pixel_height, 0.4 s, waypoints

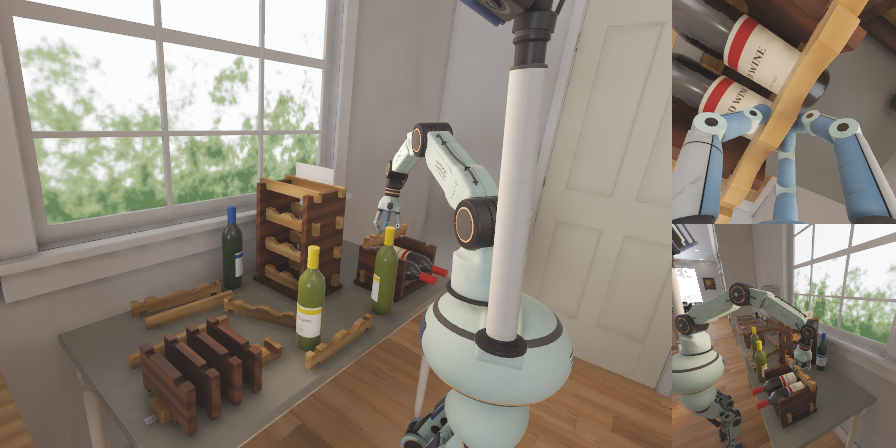R 229 476 1417, -10 98 -20, -77 5 63, 13, tips 0 -23 146, 6 8 142, -7 8 141. Base. Camera 663, 2 30 95, 100 -7 0

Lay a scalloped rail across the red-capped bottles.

R384235177500500500487t500520490i500485496m501487496 B500500500
